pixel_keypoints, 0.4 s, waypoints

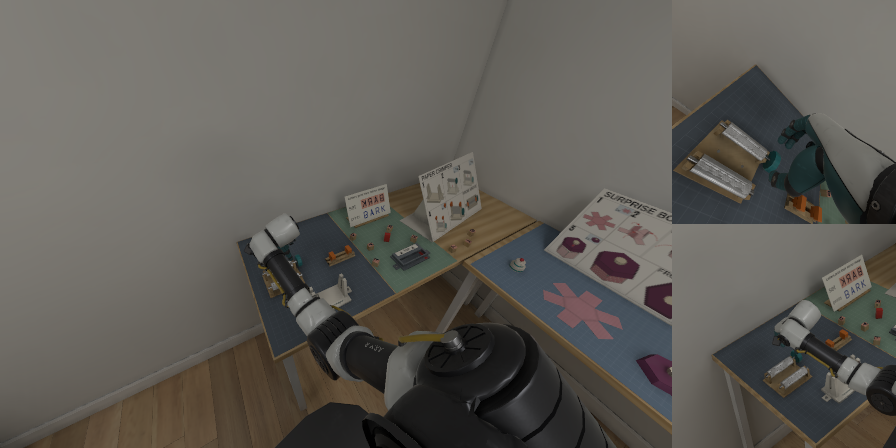R -173 101 832, 16 70 69, -48 -56 68, 43, tips 15 18 124, 24 76 126, 6 76 125, -10 40 66, -21 39 60. Base. Head -41 39. Camera 731, 0 -77 -64

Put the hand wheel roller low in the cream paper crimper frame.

R434518553450560546443541551t500499500i500500500m500500500r500500500l500501500 B500500500 E501500
